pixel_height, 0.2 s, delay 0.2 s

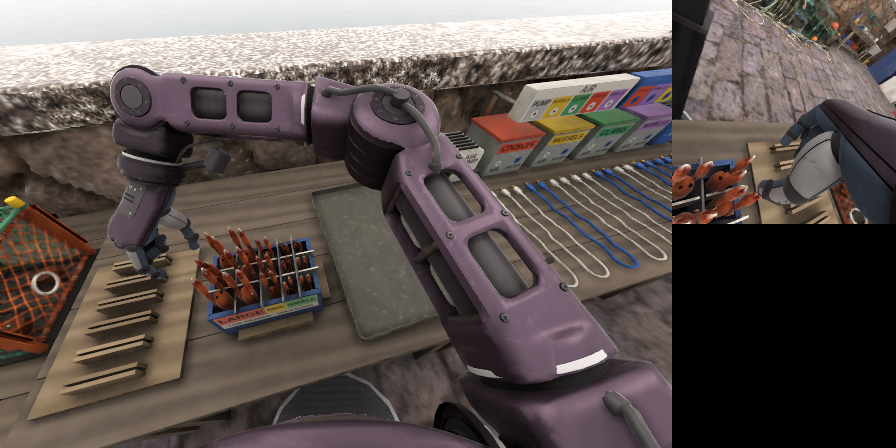R -234 284 173, 2 100 -3, -47 -1 -88, 27, tips 13 12 105, 12 66 105, 6 36 62, -8 34 55, -18 33 50. Base. Head -1 50. Camera 521, 0 77 64, 100 0 0

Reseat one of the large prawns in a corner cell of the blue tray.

R185264223502511501501t500501500i500501500m500500500r500500500l500500500 B500500500
